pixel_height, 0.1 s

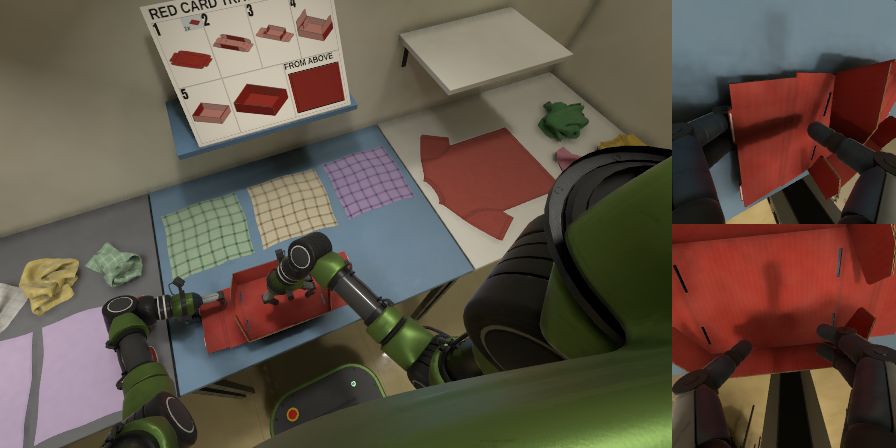R -121 847 268, 0 100 -1, 93 1 37, 70, tips 0 -44 144, 12 43 145, -12 43 145. L -338 918 254, 46 87 18, 81 -50 31, 46, tips 0 32 130, 12 -31 130, -12 -31 130. Base. Camera 939, 0 86 50, 100 0 0

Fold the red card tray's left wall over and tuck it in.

R297295070500500500499t500500500i500500500m500500500 L217307022500500500501t500500499i500500500m500500500
